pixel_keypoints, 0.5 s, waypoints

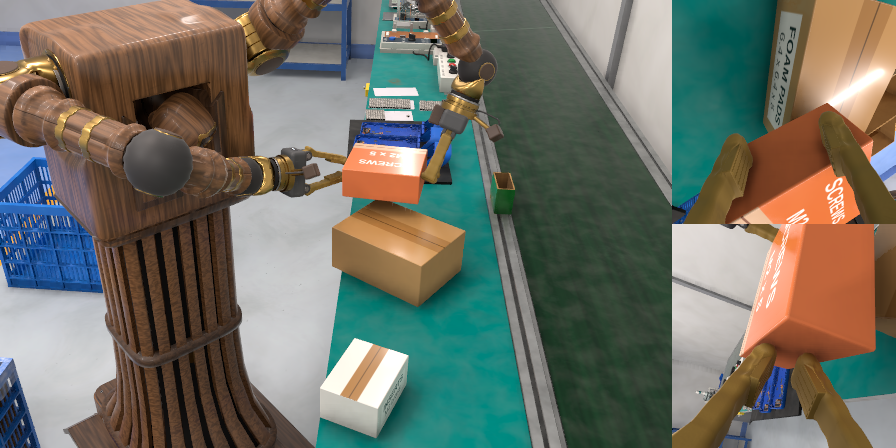R 5 -110 1362, 83 -12 55, -6 95 30, 15. L 186 -102 1337, -36 89 26, -22 19 -96, 56. Camera 772, 1 -85 -52

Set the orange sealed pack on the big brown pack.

R458436471518422459515453461 L635379413593467429607462423
